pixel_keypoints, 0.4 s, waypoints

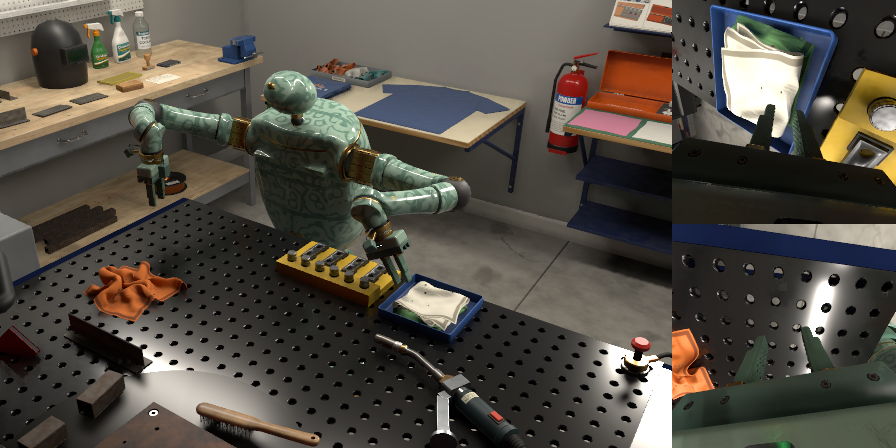R -533 -76 2083, -1 88 47, 25 -45 86, 44. L 168 138 1788, 43 88 20, -73 20 66, 24. Base. Camera 1026, 1 -88 -47

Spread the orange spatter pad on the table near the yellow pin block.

R317405500 L545483470544550474560551475 B500500500
